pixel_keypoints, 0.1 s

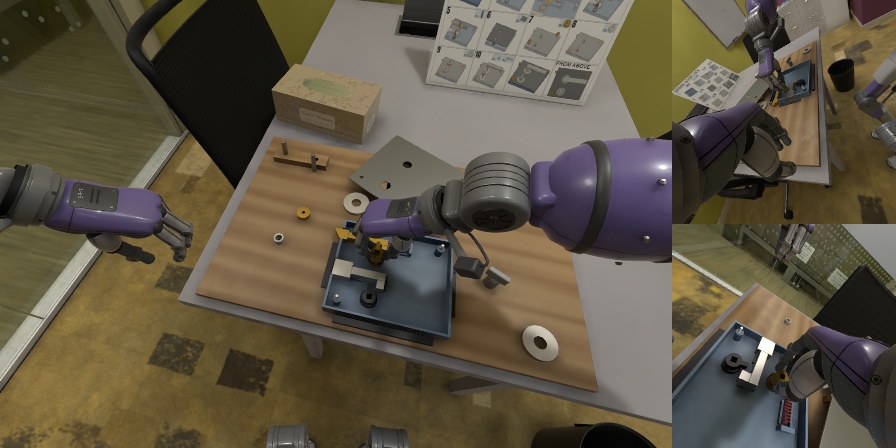R 72 47 510, -1 53 85, -93 -31 19, 14, tips 15 33 124, 24 62 125, 5 61 125, -10 42 56. L -247 42 424, 0 53 85, -96 23 -15, 26, tips 15 -26 124, 24 -67 125, 6 -67 125, -10 -40 66. Base. Head 0 58. Camera 1246, 0 -53 -85

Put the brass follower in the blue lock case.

R553484508546544510536539504t501518494i498490497m500491496r500500500 L272469500312547501341537499t500500500i500500500m500501500r500500500 B500500500
